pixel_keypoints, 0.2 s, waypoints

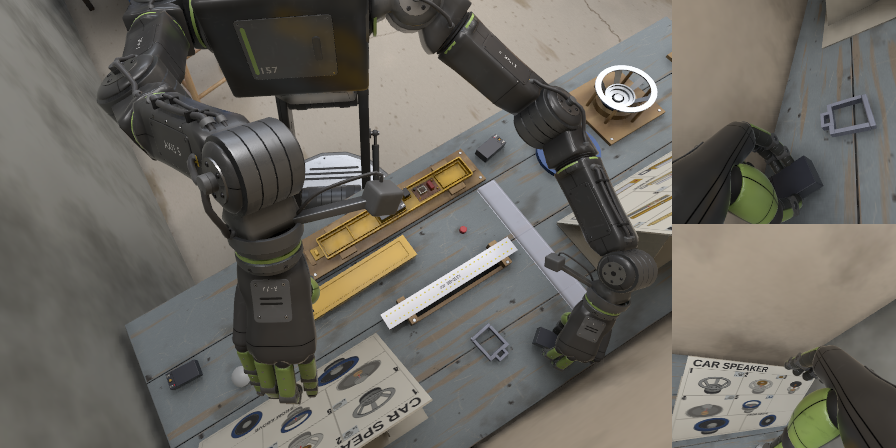R -33 122 482, 9 36 93, 0 93 -37, 96, tips 15 -12 123, 21 106 124, 4 106 125, -13 107 122, -28 104 102. L 432 233 853, 9 38 92, 42 -85 31, 29, tips 15 -24 124, 24 -68 125, 6 -68 125, -10 -40 60, -21 -40 54. Base. Camera 951, -8 -37 -93

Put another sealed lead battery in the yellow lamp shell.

R449634500471586500469743500t500500500 L747659477722661478717686483t503471490i498515495m500513495r500499497l500500499 B500500500
